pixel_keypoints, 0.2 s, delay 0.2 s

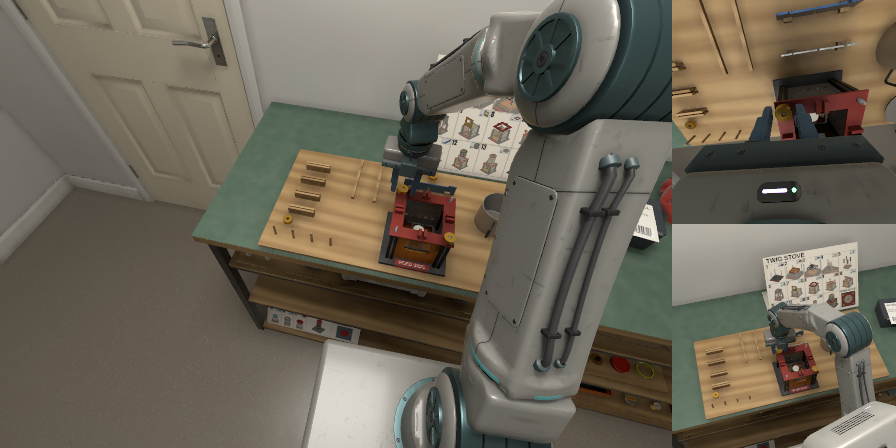R 155 -84 752, 0 58 81, 96 23 -17, 33. Camera 709, 0 -58 -81

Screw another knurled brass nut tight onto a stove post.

R576385500558452483575437518
